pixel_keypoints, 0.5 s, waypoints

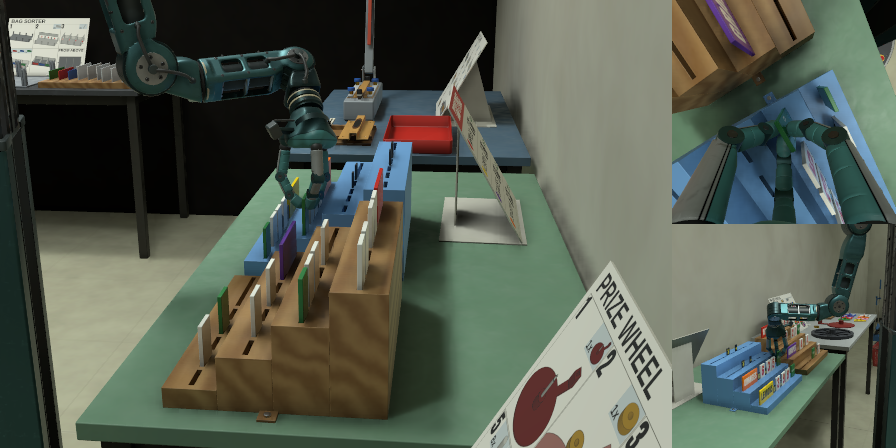R -51 -40 1462, -2 100 9, -40 -9 91, 8, tips 0 -13 152, 10 6 151, -11 6 152. Base. Camera 519, -1 -95 -30

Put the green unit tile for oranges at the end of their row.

R471368502472472503467470500t500499500i500500500 B500500500
